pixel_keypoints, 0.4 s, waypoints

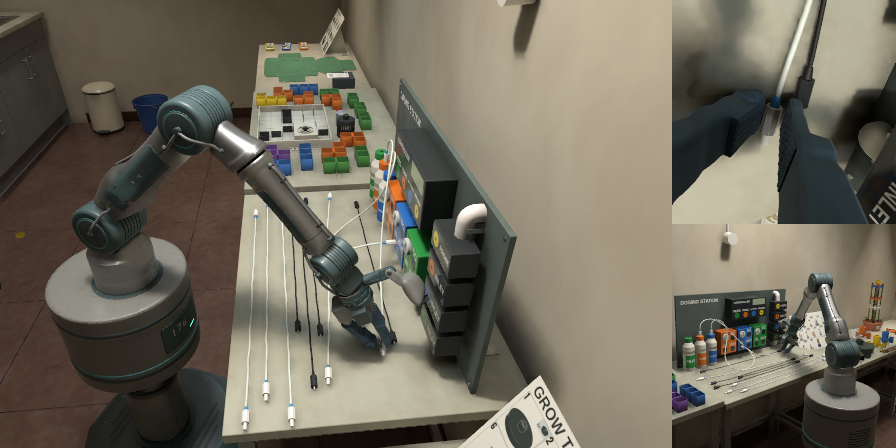R 108 258 1094, 45 74 49, 89 -36 -28, 18. Base. Camera 849, 1 -83 -56

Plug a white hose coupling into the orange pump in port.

R526618502536676504552670505 B500500500
